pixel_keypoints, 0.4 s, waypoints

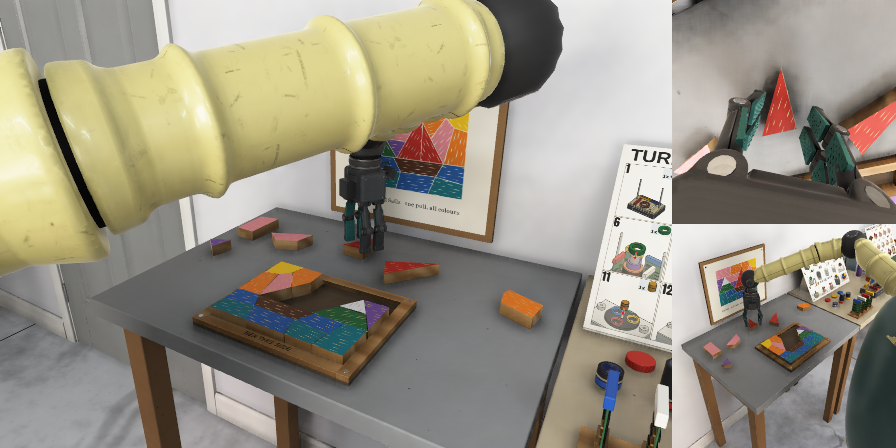R 57 28 1032, 0 93 38, 42 34 -84, 57. Base. Camera 455, -1 -93 -38

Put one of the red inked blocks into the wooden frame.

R527438501521514492532528510 B501500500
